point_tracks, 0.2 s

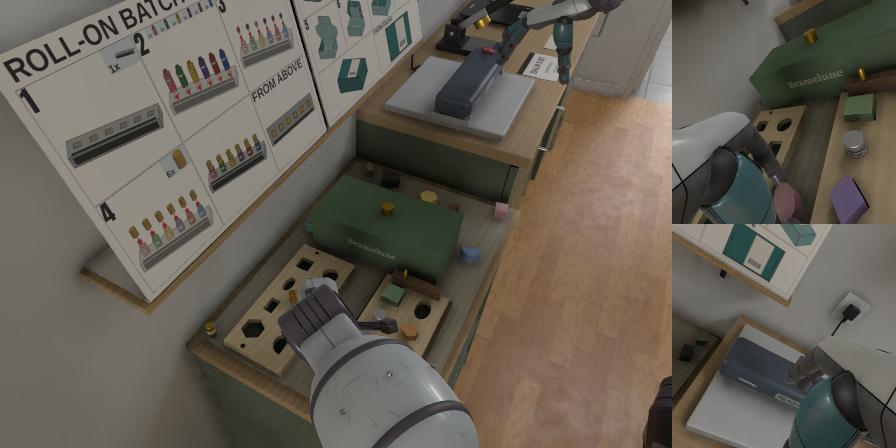R 437 -349 1047, -1 69 72, -78 -46 43, 119, tips 21 -14 152, 30 130 154, 6 130 155. L -20 196 862, 2 68 74, 19 72 -67, 25, tips 21 -26 153, 22 -88 155, 9 -55 79. Camera 783, -2 -71 -70
0: (550.3, 10.3, 0.961)
1: (563.0, 75.6, 1.017)
2: (502.9, 55.9, 1.077)
3: (0.021, -0.014, 0.152)
4: (0.030, 0.130, 0.154)
5: (0.006, 0.130, 0.155)
10: (321.5, 292.9, 0.773)
11: (326.1, 341.3, 0.847)
12: (321.8, 319.8, 0.877)
13: (0.021, -0.026, 0.153)
14: (0.022, -0.088, 0.155)
15: (0.009, -0.055, 0.079)

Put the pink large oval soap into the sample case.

0: (550.1, 10.4, 0.961)
1: (562.9, 75.6, 1.017)
2: (502.7, 56.0, 1.077)
10: (321.6, 293.3, 0.774)
11: (326.1, 341.7, 0.847)
12: (321.8, 319.9, 0.878)
13: (0.021, -0.025, 0.153)
14: (0.022, -0.089, 0.155)
